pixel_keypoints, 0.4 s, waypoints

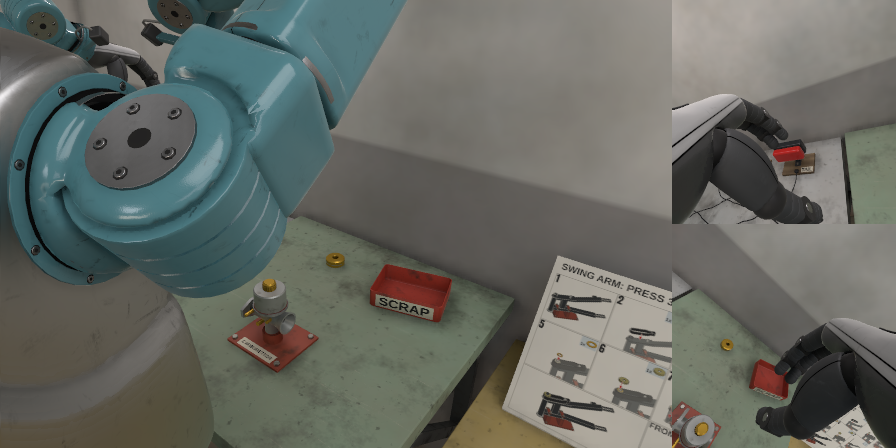R -118 -134 721, -1 88 47, 65 -35 67, 40, tips 15 20 124, 21 74 125, 4 74 125. L -348 -217 875, 28 78 56, -17 62 -77, 76, tips 15 -1 125, 21 -92 125, 4 -92 125. Base. Camera 1460, 1 -88 -47

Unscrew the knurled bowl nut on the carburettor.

R420345569411465563441446564t500500500i500500500m500500500 L287312558308416557330382548t500500500i500500500m500500500 B500500500
